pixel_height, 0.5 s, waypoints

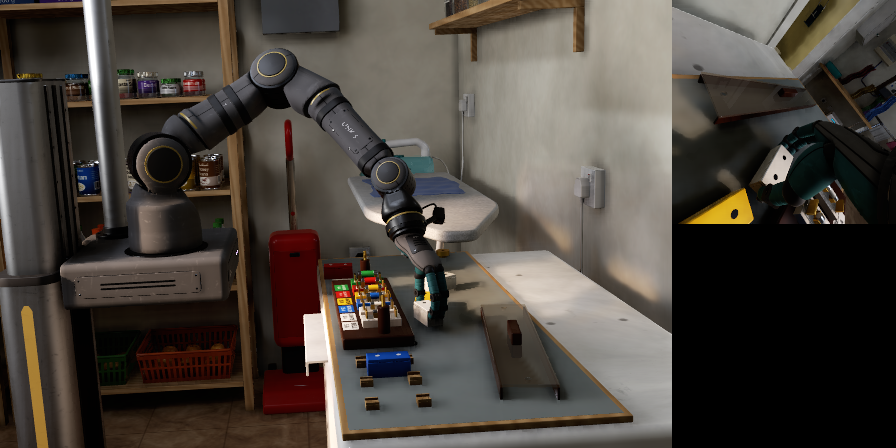R 130 361 1191, 0 100 0, 29 0 -96, 50, tips 13 8 105, 20 70 105, 5 70 105. Base. Camera 399, -1 18 98, 100 4 0

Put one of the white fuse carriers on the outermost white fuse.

R416278087500438500486t502529495i499485498m500486497 B500500500
